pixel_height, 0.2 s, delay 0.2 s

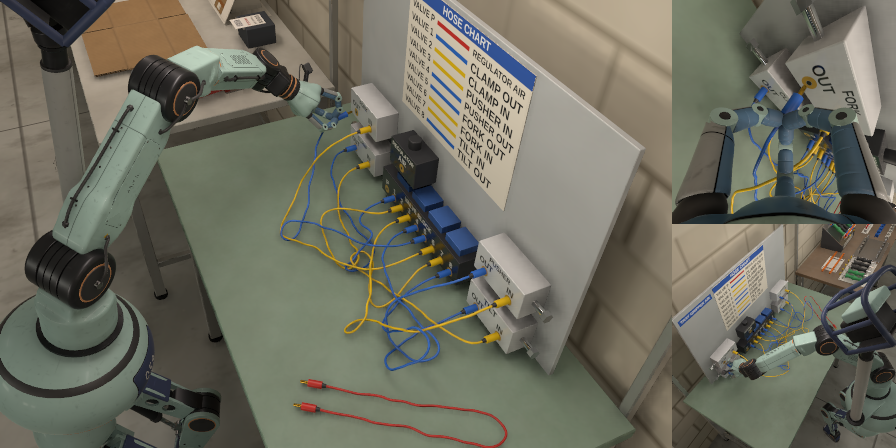R -3 956 1374, 71 68 18, 56 -37 -74, 1, tips 0 -9 133, 6 3 130, -7 7 134. Base. Camera 1105, 0 70 72, 100 0 0

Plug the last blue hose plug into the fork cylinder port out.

R336115154501505500499t500506496i497499498m508493493 B500500500
